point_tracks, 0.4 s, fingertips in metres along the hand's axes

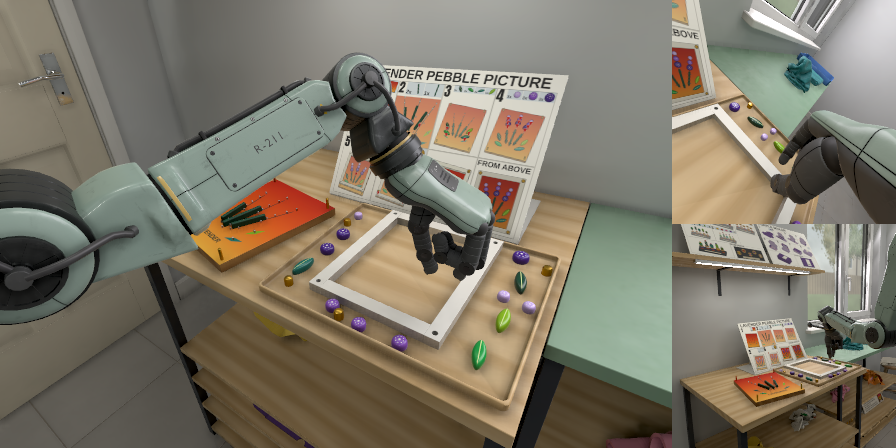R 151 58 530, 5 85 53, 92 16 -35, 8, tips 20 36 149, 21 75 150, 8 52 89, -14 48 79. Base. Camera 416, -6 -85 -52
0: (454.9, 186.4, 0.467)
1: (434.7, 262.8, 0.535)
2: (455.7, 267.0, 0.525)
3 thumb: (0.020, 0.036, 0.149)
4 index: (0.021, 0.075, 0.150)
5 middle: (0.008, 0.052, 0.089)
6 ring: (-0.014, 0.048, 0.079)
base: (0.000, 0.000, 0.000)

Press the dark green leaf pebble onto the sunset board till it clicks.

0: (511.5, 213.2, 0.441)
1: (484.2, 289.6, 0.510)
2: (506.8, 296.3, 0.496)
3 thumb: (0.020, 0.037, 0.149)
6 ring: (-0.014, 0.049, 0.079)
